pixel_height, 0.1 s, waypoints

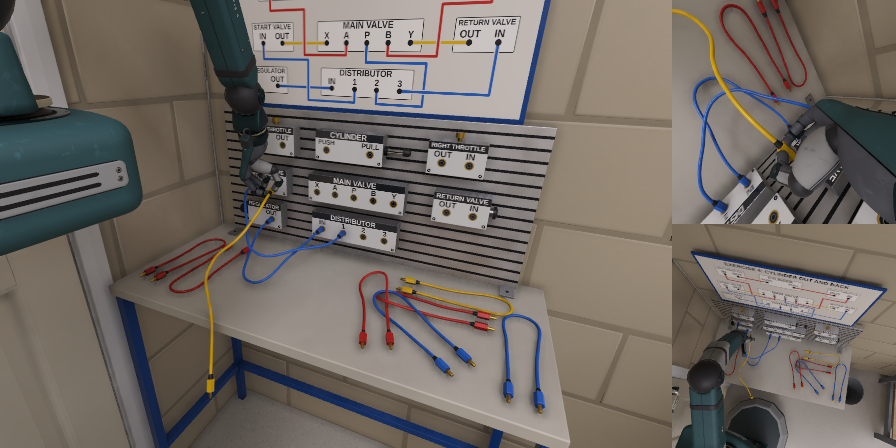R -140 281 830, 63 77 9, -73 55 41, 0, tips 17 36 106, 19 56 107, 6 45 62. Camera 466, 1 39 92, 100 -2 0

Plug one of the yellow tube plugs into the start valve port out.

R273192172495493499499t503520488i504482488m500499501
